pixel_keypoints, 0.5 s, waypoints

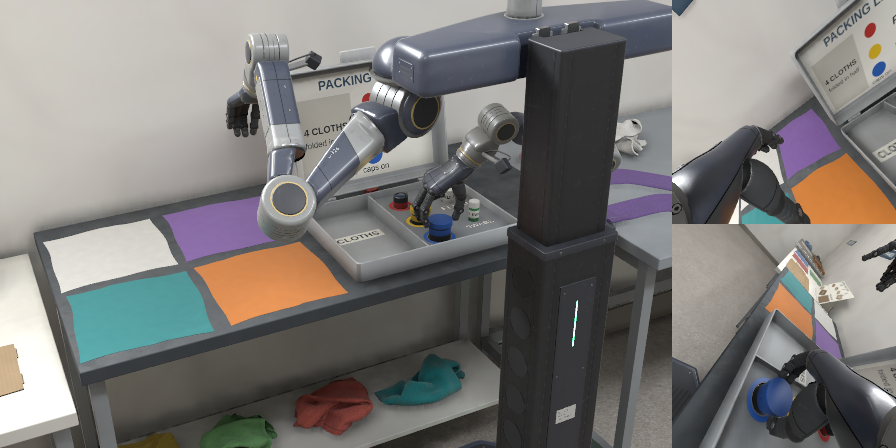R 225 -14 1892, -2 82 58, -97 14 -22, 53, tips 14 12 125, 24 81 125, 6 81 125, -10 43 56, -22 41 51. L -150 -169 1749, 4 89 45, 43 39 -81, 96, tips 15 12 123, 21 -106 124, 4 -106 125, -13 -107 122, -28 -104 102. Base. Camera 924, -3 -89 -45

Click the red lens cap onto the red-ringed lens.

R607418500621486501584493499t501494500i500505500m500505500r500496507l500498505 L420286500435386500414359500 B500500500
